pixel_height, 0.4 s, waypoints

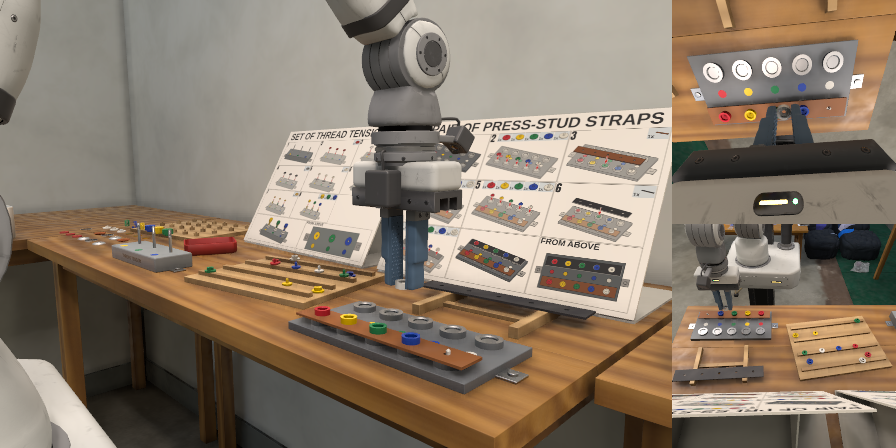R 71 131 555, -1 100 0, 68 1 -73, 18. Camera 212, 0 13 99, 100 2 0

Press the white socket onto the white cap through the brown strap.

R443300071499500499482
